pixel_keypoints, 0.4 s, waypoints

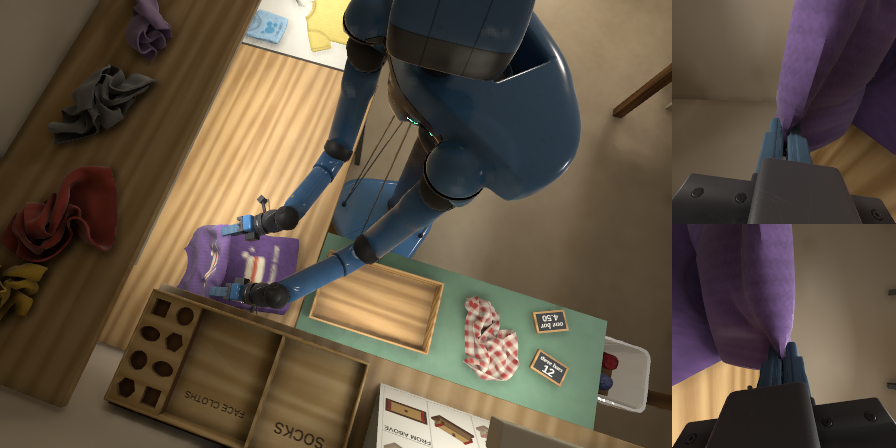R -358 26 1220, -93 20 32, -36 -21 -91, 7. L -379 212 1165, -93 2 37, 36 28 89, 8. Base. Camera 1398, 0 -27 -96

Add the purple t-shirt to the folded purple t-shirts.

R460519556435527568432527577 L451615559427610571423610581 B500500500
